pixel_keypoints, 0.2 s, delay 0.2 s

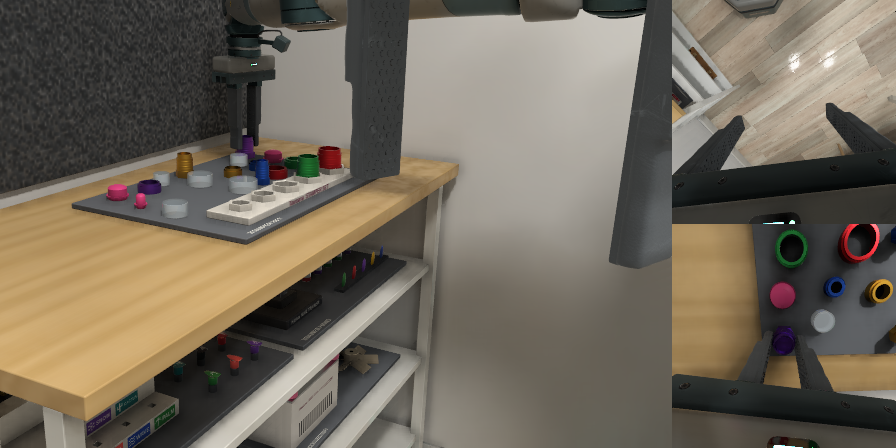R -181 -164 1492, -4 95 30, -60 22 -77, 36. L 62 -17 307, -3 95 30, 62 26 -74, 128. Base. Camera 341, 3 -95 -30

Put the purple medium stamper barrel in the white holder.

R408276497416366494401370500 L680074500818509501533388500 B500500500
